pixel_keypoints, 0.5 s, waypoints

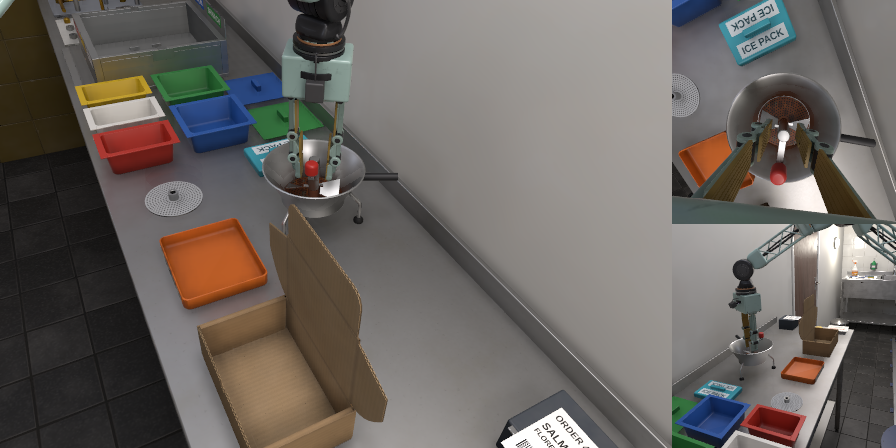R -43 -119 1072, -6 75 65, 100 9 -2, 48. Camera 753, 5 -75 -66

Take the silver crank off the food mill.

R480331500473409499482411500
